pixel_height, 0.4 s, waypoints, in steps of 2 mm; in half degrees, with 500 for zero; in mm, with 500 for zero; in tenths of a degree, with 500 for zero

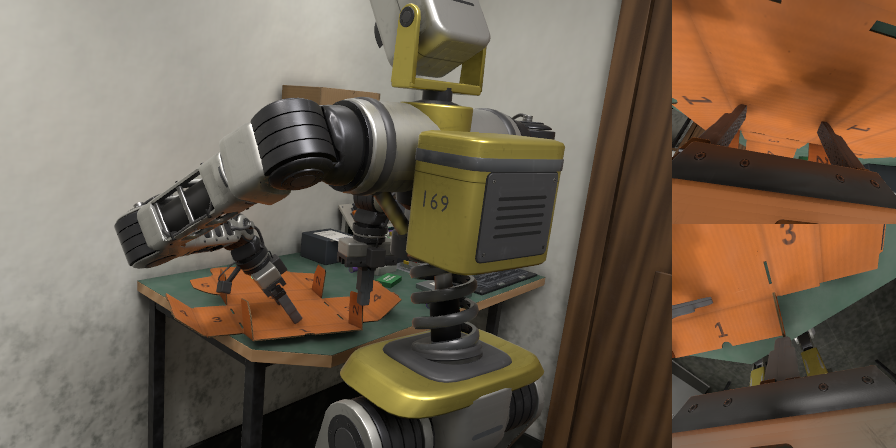R 86 379 1062, 0 100 -1, 92 1 40, 0. L -70 438 1136, 53 81 23, -40 0 92, 99. Base. Camera 1257, 2 21 98, 100 -8 0

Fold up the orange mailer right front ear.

R350283443501500500500 L286312404499501501501 B500500500
